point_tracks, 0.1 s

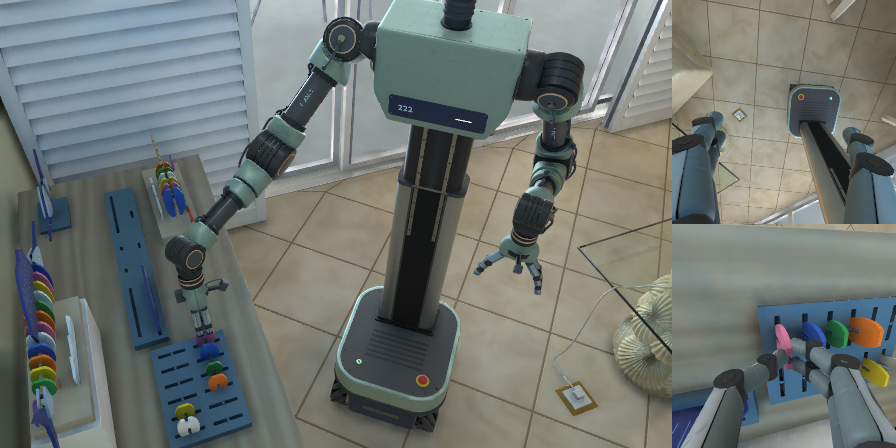R -337 260 1529, 5 82 57, 36 52 -78, 0, tips 0 -4 144, 12 13 147, -12 13 147. L 428 135 1497, -3 70 72, -95 -25 20, 126, tips 0 75 145, 12 -74 147, -12 -74 147. Base. Camera 1375, 3 -70 -72
0: (193.3, 290.0, 1.461)
1: (201.2, 323.2, 1.537)
2: (202.7, 328.4, 1.522)
3: (0.000, -0.004, 0.144)
4: (0.012, 0.013, 0.147)
5: (-0.012, 0.013, 0.147)
10: (519.3, 245.0, 1.411)
11: (478.1, 269.7, 1.512)
12: (537.3, 285.2, 1.483)
13: (0.000, 0.075, 0.145)
14: (0.012, -0.074, 0.147)
15: (-0.012, -0.074, 0.147)
base: (0.000, 0.000, 0.000)

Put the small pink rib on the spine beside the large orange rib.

0: (192.8, 288.2, 1.456)
1: (200.7, 321.6, 1.532)
2: (202.2, 326.7, 1.516)
3: (0.000, 0.008, 0.138)
4: (0.012, -0.002, 0.141)
5: (-0.012, -0.001, 0.141)
10: (519.1, 245.0, 1.411)
11: (477.9, 269.7, 1.512)
12: (537.2, 285.2, 1.482)
